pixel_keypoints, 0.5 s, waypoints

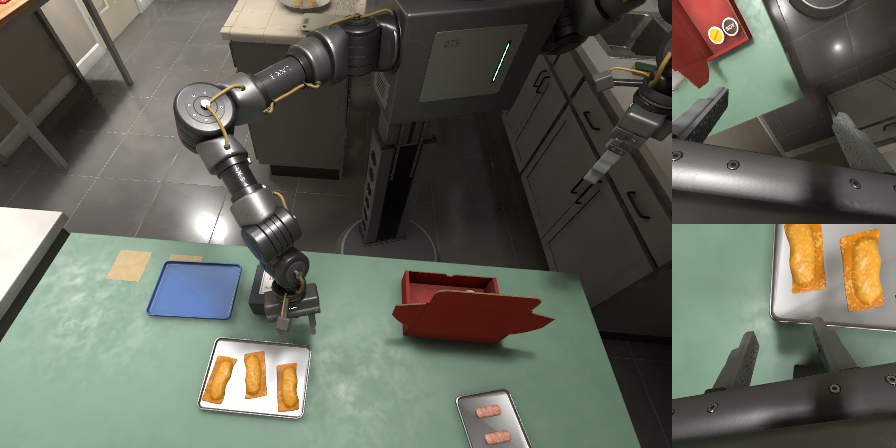R -86 243 774, 6 81 59, -98 16 -13, 57. L 504 -122 641, -2 58 81, 68 -59 44, 110. Base. Camera 866, 2 -58 -81

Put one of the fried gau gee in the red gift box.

R401654471431701471395712471 L815319500 B500500500
